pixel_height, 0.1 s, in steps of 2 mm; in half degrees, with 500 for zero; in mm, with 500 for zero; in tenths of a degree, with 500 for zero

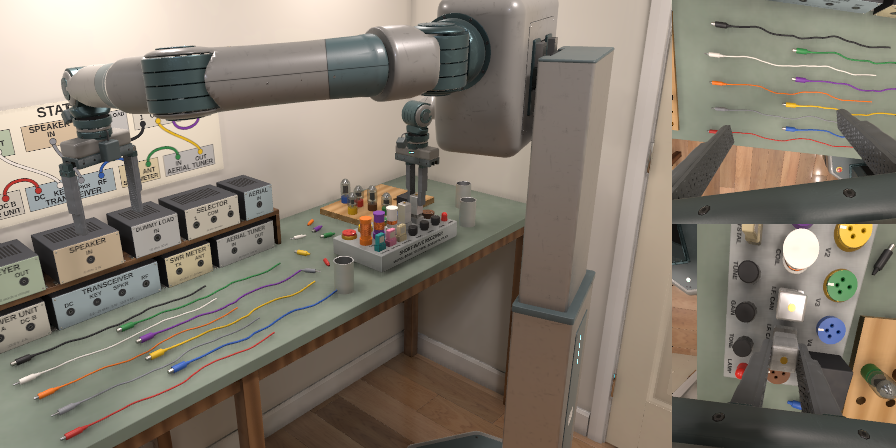R 219 634 1747, 0 100 0, -69 0 72, 29. L -467 435 1156, 0 100 0, 51 0 86, 128. Base. Camera 1577, -1 37 93, 100 3 0

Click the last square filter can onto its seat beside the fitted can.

R415203465500500500472 L109216571500500500500
